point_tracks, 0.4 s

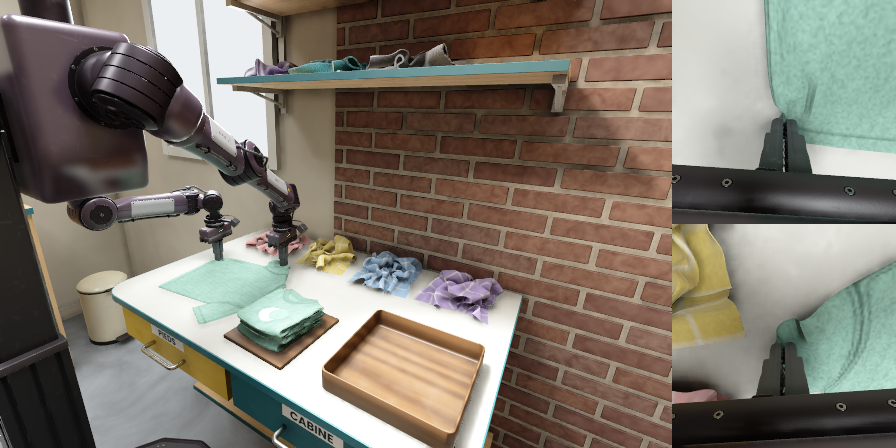R -184 136 1206, -1 95 32, -44 29 -85, 2. L -427 119 1243, -1 94 33, -44 29 -85, 2. Base. Camera 530, 1 -95 -32
0: (281.5, 229.4, 1.167)
1: (284.6, 260.2, 1.215)
2: (281.1, 262.5, 1.197)
10: (214.3, 224.7, 1.204)
11: (215.7, 256.8, 1.234)
12: (220.1, 254.6, 1.252)
base: (0.000, 0.000, 0.000)

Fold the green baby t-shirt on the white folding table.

0: (278.1, 227.4, 1.143)
1: (282.9, 257.4, 1.199)
2: (279.5, 260.0, 1.183)
10: (211.1, 225.4, 1.190)
11: (214.5, 256.9, 1.229)
12: (218.6, 254.5, 1.246)
